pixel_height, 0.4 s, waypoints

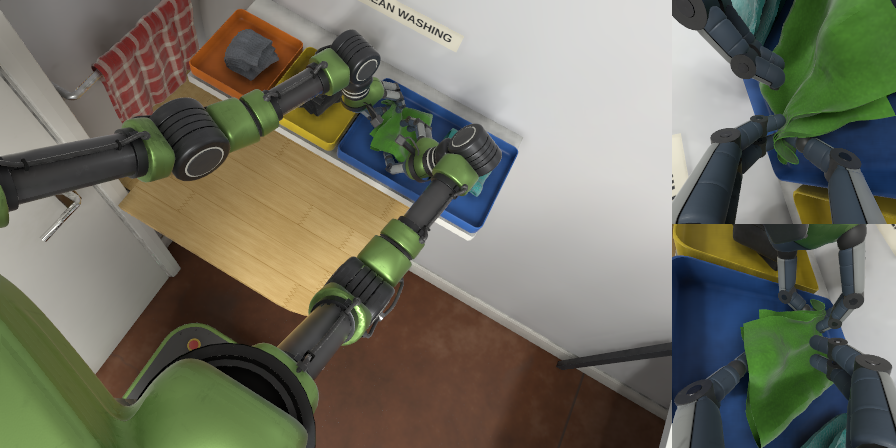R 244 903 559, -26 61 75, 51 -57 64, 57, tips 0 -38 146, 12 36 147, -12 36 147. L 235 898 644, 73 64 23, -61 77 -20, 0, tips 0 6 142, 12 -7 145, -12 -7 145. Base. Camera 1284, 11 93 36, 99 -11 0

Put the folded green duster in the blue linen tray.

R402139406516506525500t500500500i500500500m500501500 L392106386t500491496i500507497m500508496 B500500500
